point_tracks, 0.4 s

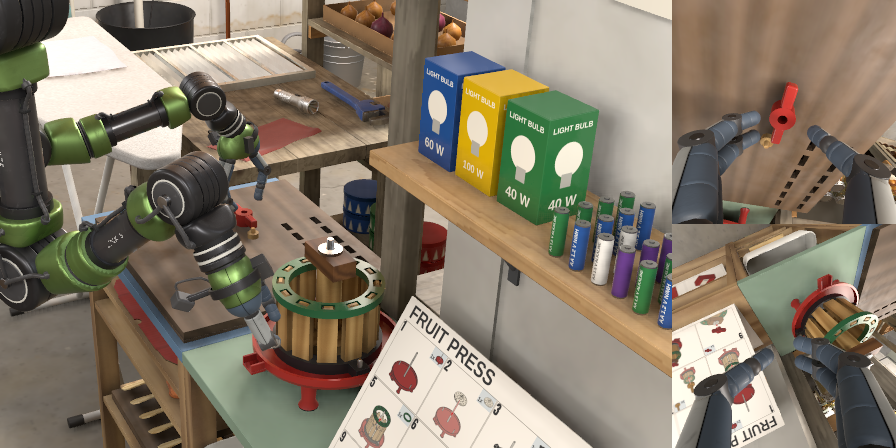R -89 136 1351, 30 58 76, -29 -70 65, 22, tips 0 -20 145, 12 19 147, -12 19 146. L -183 -52 2047, 6 93 36, 75 -28 60, 51, tips 0 35 145, 12 -34 146, -12 -34 146. Base. Camera 1773, 3 -89 -46
0: (233.1, 277.2, 1.260)
1: (271.6, 338.8, 1.337)
2: (263.7, 314.6, 1.364)
3: (0.000, -0.020, 0.145)
4: (0.012, 0.019, 0.147)
5: (-0.012, 0.019, 0.146)
10: (237.3, 139.2, 2.004)
11: (257.3, 192.3, 2.069)
12: (228.6, 201.8, 2.026)
13: (0.000, 0.035, 0.145)
14: (0.012, -0.034, 0.146)
15: (-0.012, -0.034, 0.146)
base: (0.000, 0.000, 0.000)

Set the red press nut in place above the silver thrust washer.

0: (233.1, 277.1, 1.260)
1: (271.6, 338.6, 1.337)
2: (263.7, 314.5, 1.364)
4: (0.012, 0.018, 0.147)
5: (-0.012, 0.018, 0.146)
10: (237.7, 142.7, 2.006)
11: (257.8, 195.7, 2.070)
12: (228.9, 205.3, 2.028)
